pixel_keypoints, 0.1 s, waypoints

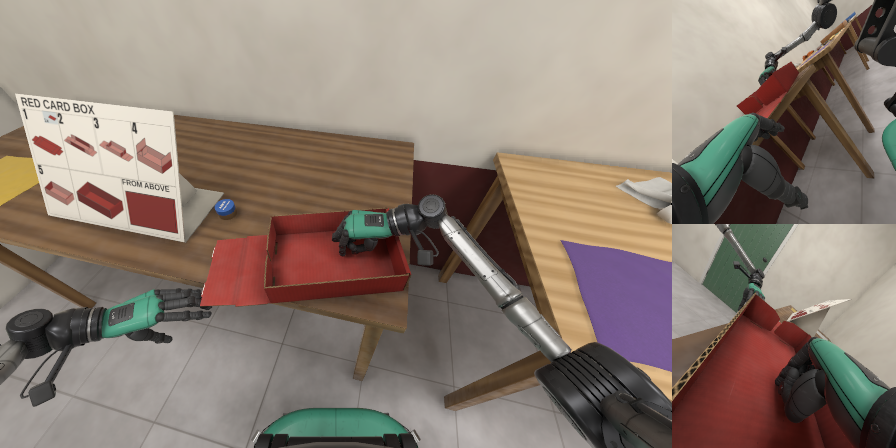R 15 65 599, -43 58 69, -90 -33 -29, 0, tips 21 44 81, 18 44 123, 6 44 74, -10 40 67, -23 38 59. L -325 220 548, 45 45 77, -81 58 14, 96, tips 15 12 123, 21 -104 125, 4 -106 125, -12 -107 121, -28 -104 102. Base. Head 0 42. Camera 1306, 0 -66 -75

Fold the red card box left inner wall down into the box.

R532501514510545513503542513t500500500i502491496m500500500r500499500l500500501 L290629480331665483371622483t500499500i500498500m500499500r500500500l500500500 B500500499 E499500
